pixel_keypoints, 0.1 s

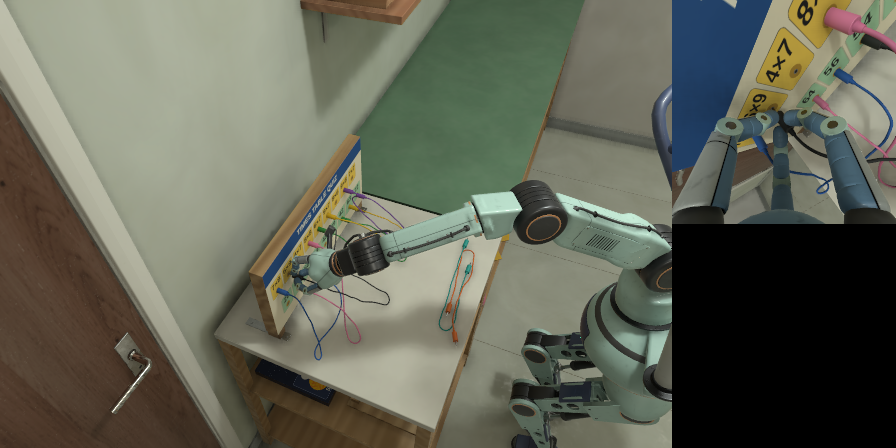R -89 129 1269, -63 25 73, 66 68 33, 10, tips 0 -15 147, 12 2 144, -11 1 145. Base. Camera 1198, -6 -68 -73

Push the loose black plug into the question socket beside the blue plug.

R491562502458572503463579500t500500500i485498492m515498493
